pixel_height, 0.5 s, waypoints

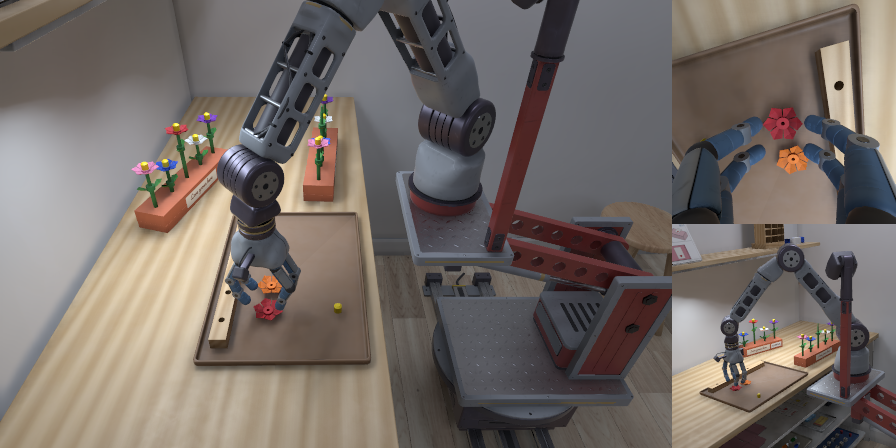R -122 604 585, 0 100 1, -98 0 21, 46, tips 18 -31 146, 18 31 146, -18 31 147, -18 -31 147. Base. Camera 658, 1 60 80, 100 -1 0

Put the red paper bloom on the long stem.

R267306020499500501499t500500500i500500500m500499501r500501501 B500500500
